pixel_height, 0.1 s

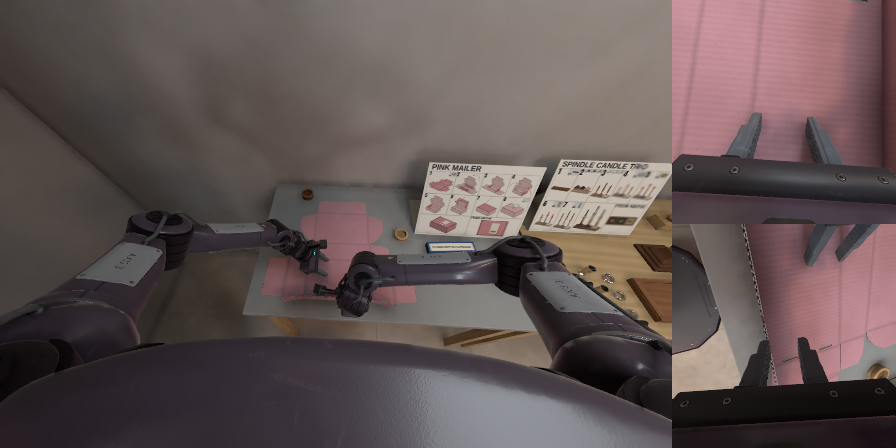R 44 716 217, 2 94 35, 10 -35 93, 30. L -42 807 343, 51 86 -2, -5 0 -100, 49. Base. Camera 825, 0 83 56, 100 0 0

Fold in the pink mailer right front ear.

R356299109500514505470 L323267009500500502500 B500500500
